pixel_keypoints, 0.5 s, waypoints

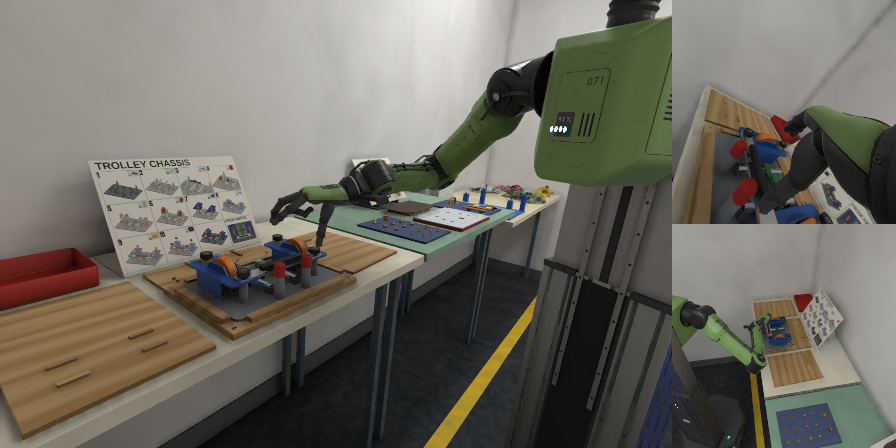R -85 16 818, -53 84 12, -79 -44 -43, 96, tips 17 -12 122, 23 106 124, 6 106 125, -10 40 66. Base. Camera 383, 6 -96 -26

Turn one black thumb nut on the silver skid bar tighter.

R487439531476518518448498515t498519502i500477501m500479500r500500500 B500500500
